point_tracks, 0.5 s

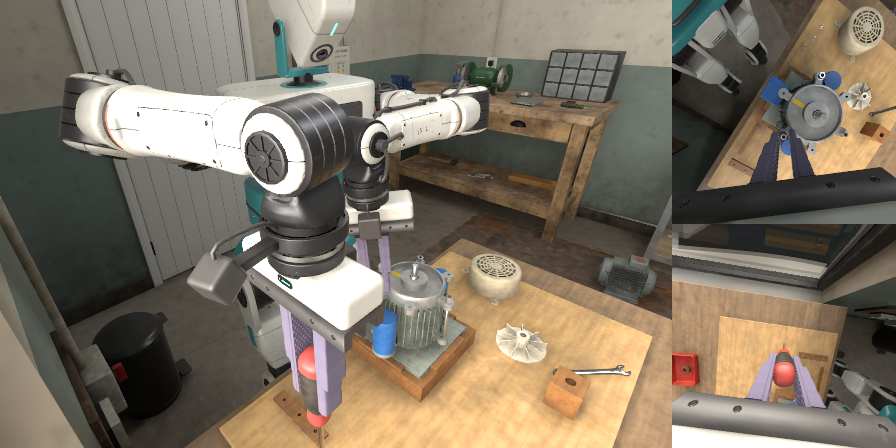R -20 170 387, 3 87 49, -71 -33 63, 28. L 73 103 649, 15 84 52, 99 -9 -13, 18. Base. Camera 597, -2 -87 -49
0: (309.0, 296.8, 0.329)
1: (332.2, 401.3, 0.372)
2: (300.7, 372.9, 0.403)
10: (369.9, 224.2, 0.587)
11: (387.7, 281.3, 0.647)
12: (366.0, 282.8, 0.652)
base: (0.000, 0.000, 0.000)

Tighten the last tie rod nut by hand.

0: (308.9, 296.7, 0.328)
1: (322.4, 392.5, 0.381)
2: (309.2, 380.6, 0.394)
10: (367.2, 225.8, 0.586)
11: (381.1, 275.7, 0.663)
12: (371.9, 289.8, 0.637)
